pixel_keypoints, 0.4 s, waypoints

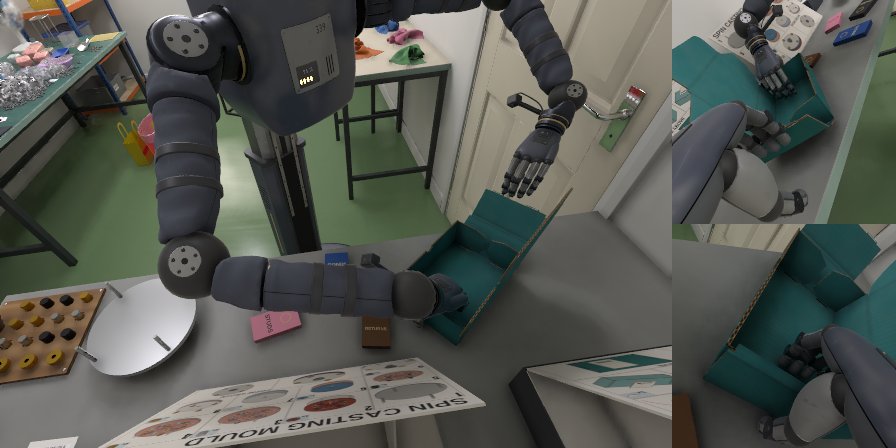R 195 178 668, 10 69 71, 74 -53 41, 57, tips 15 11 125, 21 83 125, 4 82 125, -12 84 122, -27 85 109. L 420 -91 772, -11 84 53, 65 -34 68, 51, tips 14 -14 125, 21 -80 126, 4 -80 125, -13 -80 122, -28 -82 109. Base. Camera 634, -9 -69 -71

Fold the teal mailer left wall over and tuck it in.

R599584519578652511602616518t500500500i499500501m501507502r500500500l500499500 L696374501678441500670452500t500500500i500500500r500500500l500500500 B500500500
